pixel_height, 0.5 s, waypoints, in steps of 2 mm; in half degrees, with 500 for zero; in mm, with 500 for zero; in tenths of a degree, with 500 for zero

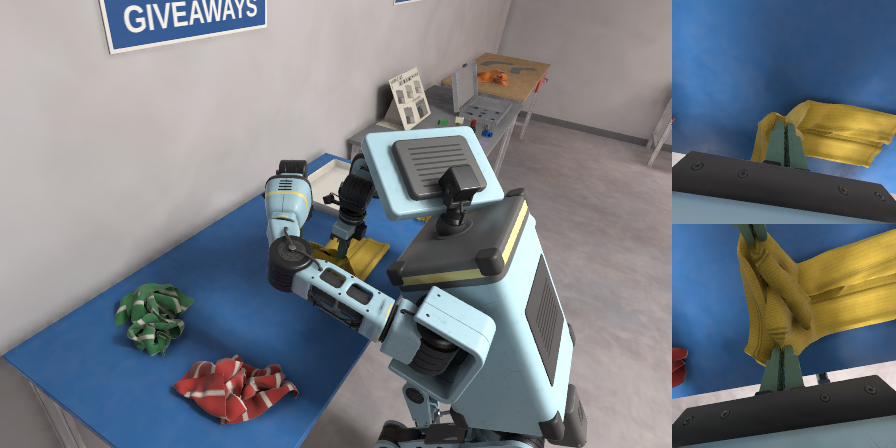R 74 724 940, -10 99 5, 49 0 87, 4. L -53 737 1012, 9 99 -6, 49 1 87, 3. Base. Camera 1694, 4 56 83, 100 -8 0

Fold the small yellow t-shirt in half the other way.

R347242494501500500502 L302229487500500500503 B500500500
